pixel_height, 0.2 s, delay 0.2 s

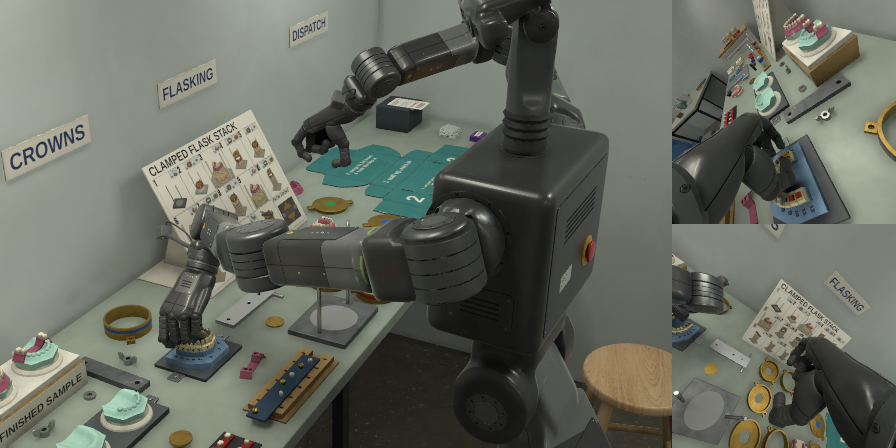R -26 643 1604, 0 100 0, -86 0 51, 28, tips 16 17 107, 16 77 108, 6 43 74, -10 40 66, -21 39 60. L -281 901 1384, -1 100 -1, 43 2 90, 5, tips 17 -32 106, 18 -62 108, 7 -43 74, -10 -40 66, -22 -39 59. Base. Camera 944, 0 43 90, 100 0 0

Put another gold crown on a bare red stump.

R321165301t500500500i500501500m500500500r500500499l500500500 L187342059501508500499t500500500i500500500m500500500r500500500l501500500 B500500500
